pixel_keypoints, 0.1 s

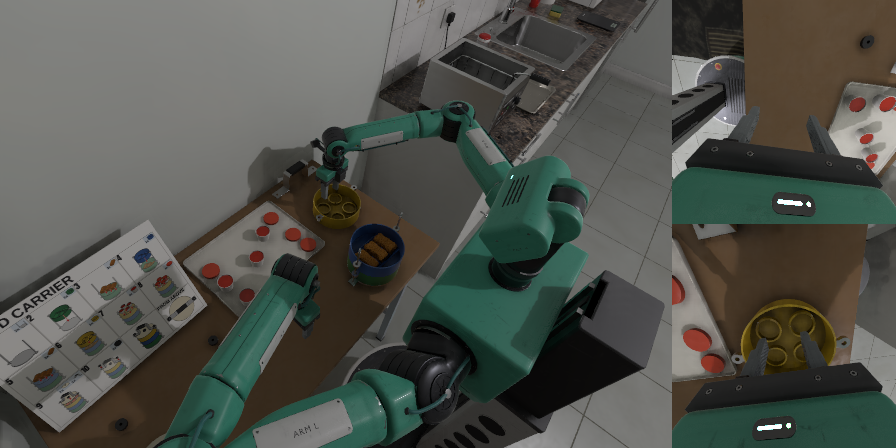R -20 -114 1315, -9 62 78, 63 -57 53, 48. L -97 228 906, -8 62 78, -72 -57 38, 71. Base. Camera 1034, 8 -62 -78

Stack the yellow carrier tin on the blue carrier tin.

R496412503487459503499443503 L458608500445625500471663500 B500500500
